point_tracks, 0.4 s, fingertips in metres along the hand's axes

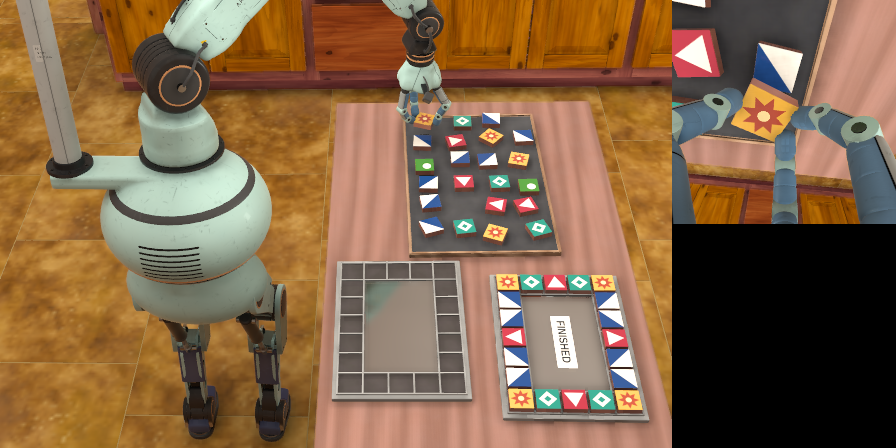R 181 -241 2092, 2 71 70, -93 -25 28, 32, tips 0 -44 146, 12 8 145, -12 8 146. Base. Camera 2104, -4 -72 -69
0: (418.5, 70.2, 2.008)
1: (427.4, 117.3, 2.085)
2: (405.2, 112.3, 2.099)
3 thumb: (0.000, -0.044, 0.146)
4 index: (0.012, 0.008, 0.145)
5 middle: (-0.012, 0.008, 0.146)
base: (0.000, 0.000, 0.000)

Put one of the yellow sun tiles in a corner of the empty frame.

0: (404.9, 90.7, 1.933)
1: (410.4, 139.5, 2.008)
2: (396.0, 133.0, 2.024)
3 thumb: (0.000, -0.035, 0.144)
4 index: (0.010, 0.002, 0.143)
5 middle: (-0.009, 0.003, 0.144)
